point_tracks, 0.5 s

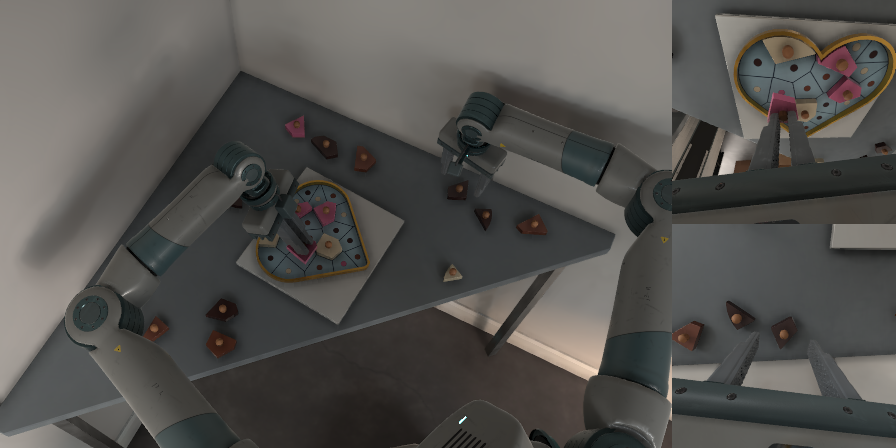R 268 -96 1519, 4 37 93, -77 -58 26, 74. L -65 40 1424, 39 54 75, 35 -84 42, 13. Base. Camera 1374, 2 -44 -90
0: (469.4, 151.6, 1.408)
1: (480.1, 190.4, 1.507)
2: (443.8, 165.4, 1.532)
10: (275.1, 209.7, 1.335)
11: (305.4, 236.1, 1.431)
12: (299.3, 250.3, 1.417)
base: (0.000, 0.000, 0.000)

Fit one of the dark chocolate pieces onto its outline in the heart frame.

0: (467.4, 156.3, 1.424)
1: (470.9, 189.4, 1.528)
2: (449.3, 174.5, 1.543)
10: (274.2, 213.4, 1.350)
11: (304.0, 240.0, 1.446)
12: (298.6, 252.5, 1.434)
